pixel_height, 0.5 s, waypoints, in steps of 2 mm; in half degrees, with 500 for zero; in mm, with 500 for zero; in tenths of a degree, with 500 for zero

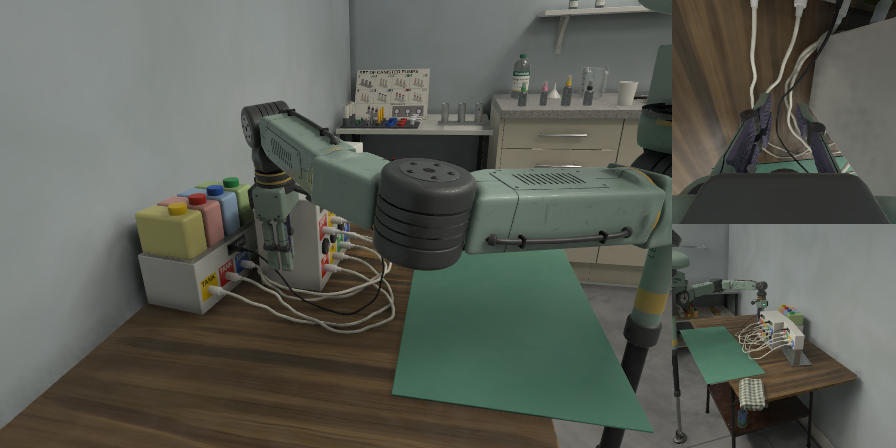R -110 364 761, 2 99 11, 25 -11 96, 32. Base. Camera 1229, -1 37 93, 100 4 0

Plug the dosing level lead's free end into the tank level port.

R287256429500499499500 B500500500
